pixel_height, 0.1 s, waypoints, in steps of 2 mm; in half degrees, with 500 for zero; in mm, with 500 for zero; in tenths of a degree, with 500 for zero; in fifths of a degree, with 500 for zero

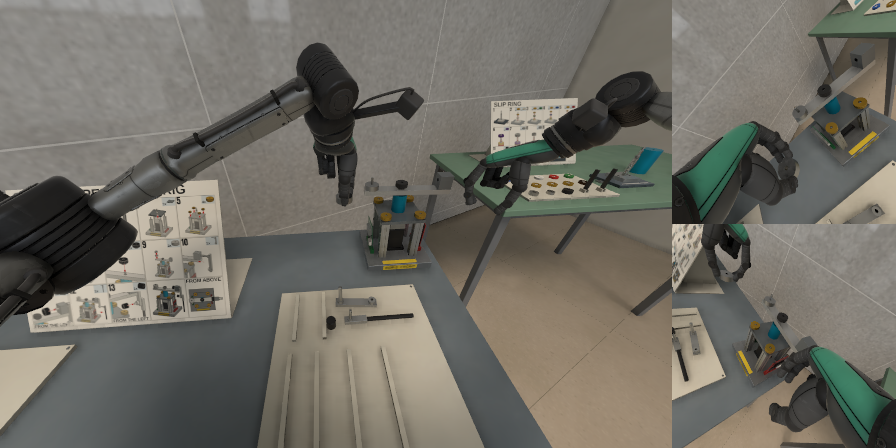R 302 237 405, -15 98 -12, -61 0 79, 38, tips 15 20 124, 24 73 126, 6 73 125, -9 40 66, -22 39 59. L 13 209 407, 0 100 -1, -8 -1 -100, 24, tips 15 -25 124, 24 -63 125, 6 -65 125, -10 -42 56, -22 -42 51. Base. Head 6 21. Camera 1210, -1 57 82, 100 3 0

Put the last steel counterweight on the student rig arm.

R484202487500501499499t501500500i500501500m500499499r500500500l500500500 L356178507501506500486t501481495i499508498m499509497r500500500l501501500 B500500500
